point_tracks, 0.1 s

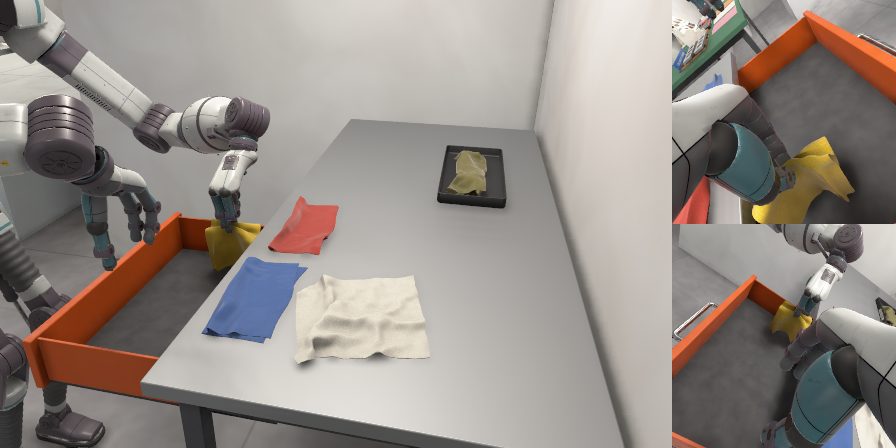R -348 35 907, -1 89 45, 23 -44 87, 70, tips 21 13 153, 30 103 155, 5 103 154. L -244 -2 1289, 5 90 42, 23 -42 88, 0, tips 22 -50 152, 24 -70 154, 9 -56 79. Base. Camera 1435, 0 -90 -44
0: (111.3, 176.2, 0.853)
1: (108.2, 257.3, 0.868)
2: (138.8, 231.8, 0.946)
3: (0.021, 0.013, 0.153)
4: (0.030, 0.103, 0.155)
5: (0.005, 0.103, 0.154)
10: (223.8, 174.1, 1.238)
11: (232.6, 220.6, 1.297)
12: (229.2, 224.2, 1.280)
13: (0.022, -0.050, 0.152)
14: (0.024, -0.070, 0.154)
15: (0.009, -0.056, 0.079)
base: (0.000, 0.000, 0.000)

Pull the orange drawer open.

0: (110.5, 176.2, 0.851)
1: (107.3, 257.5, 0.866)
2: (138.2, 231.8, 0.944)
10: (223.6, 179.2, 1.239)
11: (233.3, 225.4, 1.298)
12: (229.9, 229.1, 1.280)
13: (0.023, -0.068, 0.145)
14: (0.028, -0.052, 0.146)
